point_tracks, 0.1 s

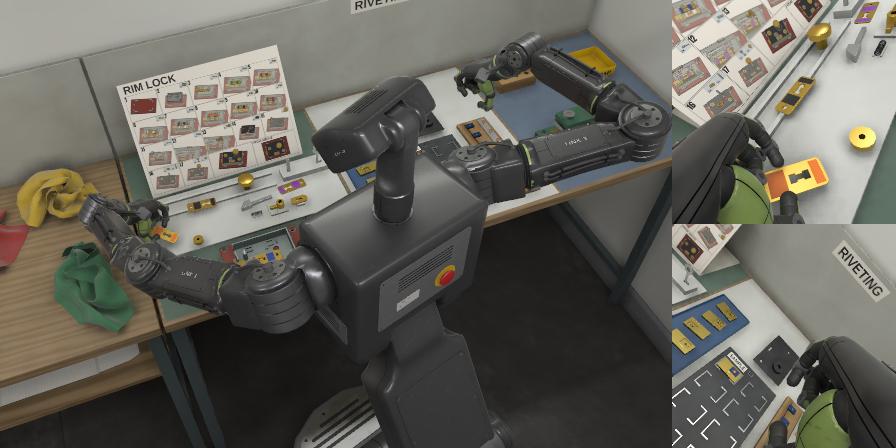R 320 -285 1637, 1 65 76, -60 -61 53, 22, tips 16 21 107, 16 73 108, 6 43 74, -10 40 66, -22 39 60. L -429 24 1724, 27 66 70, -27 75 -61, 15, tips 17 -26 107, 18 -66 108, 6 -45 64, -10 -41 58, -21 -41 52. Base. Camera 2169, -2 -65 -76
0: (478.8, 59.1, 1.546)
1: (477.8, 106.1, 1.626)
2: (465.2, 96.9, 1.648)
3: (0.016, 0.021, 0.107)
4: (0.016, 0.073, 0.108)
5: (0.006, 0.043, 0.074)
6: (-0.010, 0.040, 0.066)
7: (-0.022, 0.039, 0.060)
10: (138.5, 199.2, 1.640)
11: (158.1, 237.9, 1.714)
12: (164.0, 227.3, 1.735)
13: (0.017, -0.026, 0.107)
14: (0.018, -0.066, 0.108)
15: (0.006, -0.045, 0.064)
16: (-0.010, -0.041, 0.058)
17: (-0.021, -0.041, 0.052)
base: (0.000, 0.000, 0.000)

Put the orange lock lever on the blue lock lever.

0: (479.1, 59.1, 1.546)
1: (478.2, 106.2, 1.626)
2: (465.4, 96.8, 1.648)
3: (0.017, 0.021, 0.107)
4: (0.017, 0.074, 0.108)
5: (0.006, 0.044, 0.074)
7: (-0.021, 0.039, 0.059)
10: (137.9, 199.4, 1.644)
11: (160.0, 236.0, 1.720)
12: (163.5, 229.9, 1.732)
13: (0.017, -0.028, 0.105)
14: (0.018, -0.062, 0.106)
15: (0.006, -0.044, 0.064)
17: (-0.021, -0.041, 0.053)
